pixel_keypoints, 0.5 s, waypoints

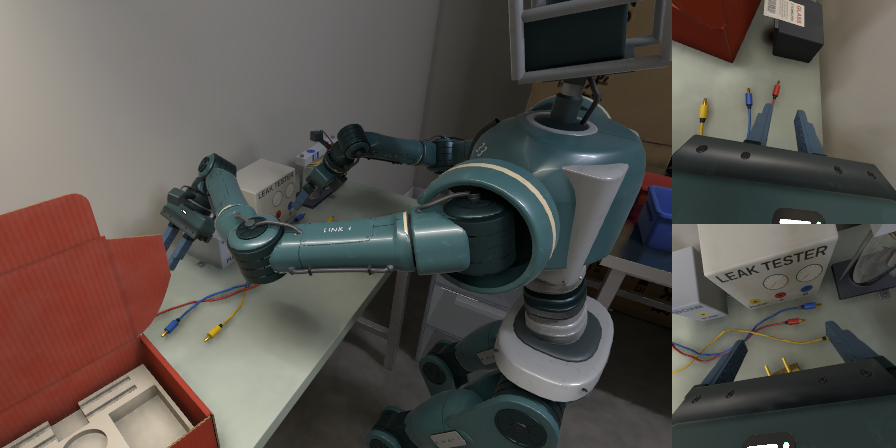R -66 -75 1092, -51 53 68, 50 -46 73, 110. L -350 72 870, -52 86 0, -77 -46 44, 31. Base. Camera 671, 3 -84 -54

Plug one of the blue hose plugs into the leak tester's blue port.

R497412500 L361516534335594519355603528
